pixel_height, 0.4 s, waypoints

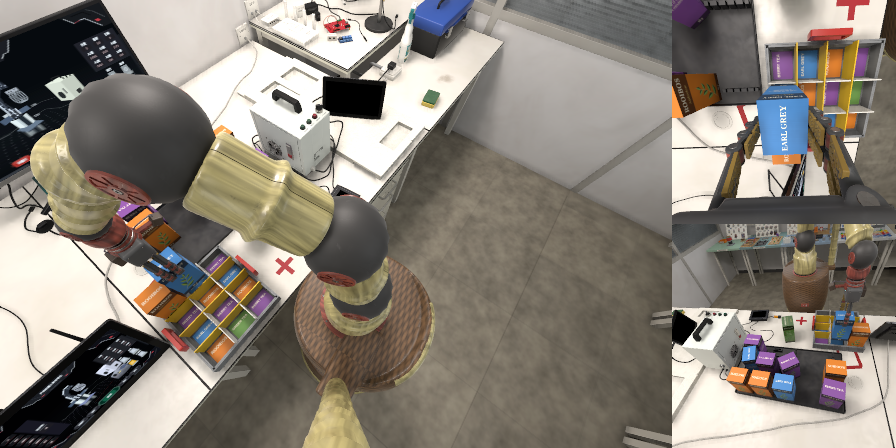R -476 731 236, 0 100 -1, 79 0 -61, 64. Base. Camera 955, 0 89 45, 100 0 0

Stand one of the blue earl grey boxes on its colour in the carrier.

R170267198500500500497 B500500500
